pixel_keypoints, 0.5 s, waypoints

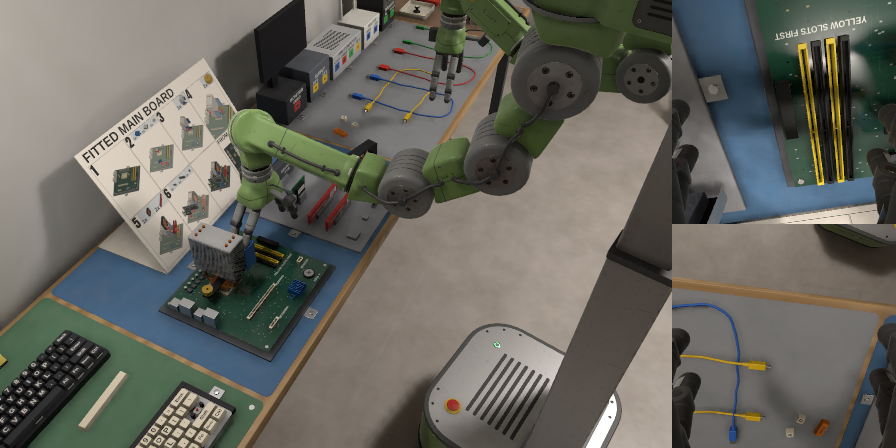R 276 -358 1487, 2 72 69, -32 66 -68, 126, tips 18 -74 147, 18 74 147, -18 74 147, -18 -74 147. L -152 9 1267, 1 72 69, -63 54 -55, 126, tips 19 74 146, 18 -74 147, -18 -74 146, -18 73 147. Base. Camera 930, -2 -72 -69

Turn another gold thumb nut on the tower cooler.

R614219499615265499603308499 L414433509395526508442471507t499501500i500500499m500500500 B499500500
